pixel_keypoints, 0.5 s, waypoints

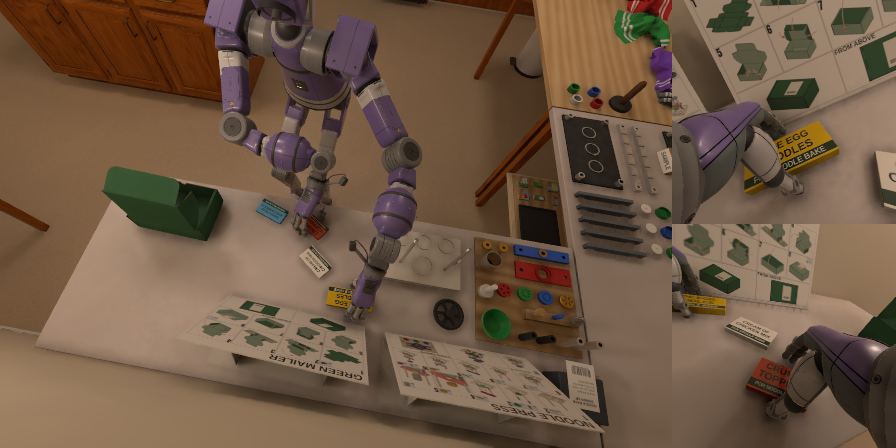R -75 3 1082, 12 64 76, -68 61 -40, 74, tips 15 3 124, 21 91 125, 4 92 125, -13 92 121. L 45 231 987, -28 40 87, 17 -87 45, 76, tips 15 -1 125, 21 -93 126, 4 -92 125, -12 -92 121. Base. Camera 1826, 5 -41 -91

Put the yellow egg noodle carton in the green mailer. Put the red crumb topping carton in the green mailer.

R470463501482493494471508508t501517500i500485500m500490500r500486500 L528598501515594495512628506t500493500i500513500m500510500r499512500 B500500500
